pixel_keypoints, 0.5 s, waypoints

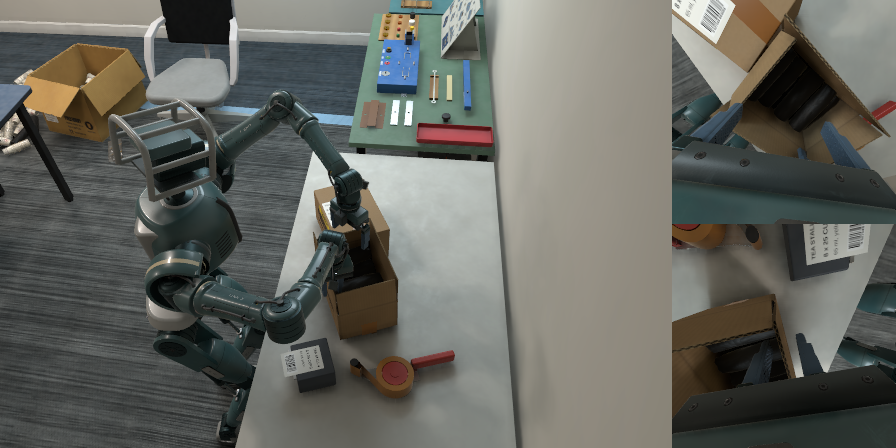R -12 191 1590, 0 69 73, -96 19 -19, 34. L 41 30 1627, 4 68 73, 71 50 -50, 110. Base. Camera 1496, -4 -68 -73

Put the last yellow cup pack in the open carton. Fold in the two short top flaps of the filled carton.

R495558500498596498492598502 L512471500 B500500500
